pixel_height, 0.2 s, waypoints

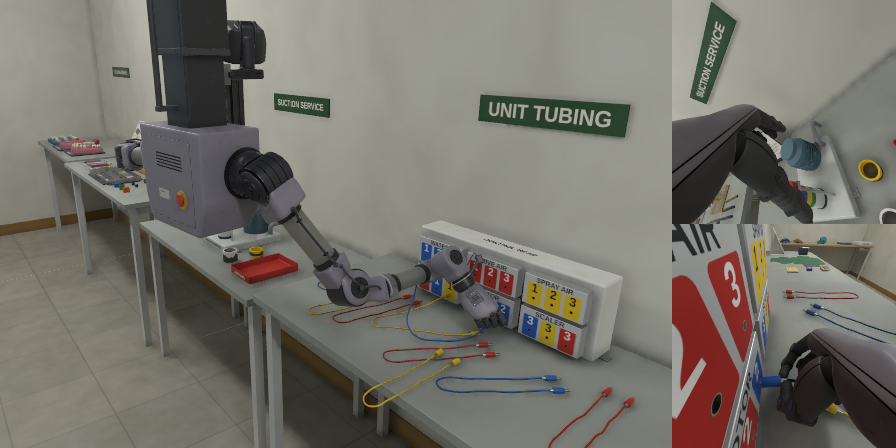R 454 704 1286, 46 85 26, 33 11 -94, 0, tips 14 40 106, 21 54 111, 5 43 64, -12 41 57, -27 39 52. L -363 432 1976, -18 94 30, -60 14 -79, 96, tips 15 12 123, 26 -105 124, 5 -106 125, -16 -106 122, -40 -102 103. Base. Camera 730, 0 31 95, 100 -1 0

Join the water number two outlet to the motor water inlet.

R497319033501499499500t504513493i499482488m500501499r500501499l500500500 L242173299500500500500 B500500500
